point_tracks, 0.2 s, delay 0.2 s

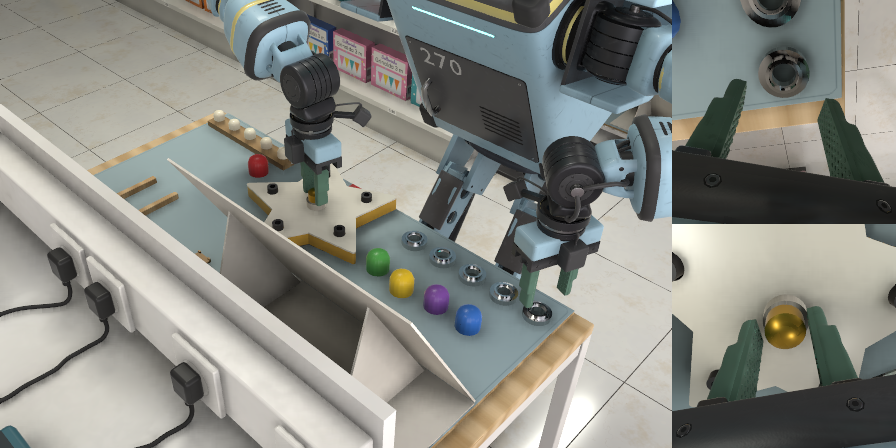R -35 -56 1260, 2 79 62, 49 53 -70, 34. L 303 97 1066, 1 79 62, 92 -25 30, 54. Base. Camera 809, -1 -78 -62
0: (311.4, 129.5, 1.186)
1: (307.0, 182.6, 1.279)
2: (321.8, 198.4, 1.241)
10: (559.4, 225.1, 0.992)
11: (566.2, 283.2, 1.077)
12: (522.9, 297.4, 1.055)
base: (0.000, 0.000, 0.000)

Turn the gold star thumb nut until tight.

0: (311.4, 130.1, 1.186)
1: (298.7, 189.6, 1.264)
2: (329.9, 192.2, 1.256)
10: (559.2, 225.0, 0.992)
11: (566.0, 283.1, 1.077)
12: (522.8, 297.2, 1.055)
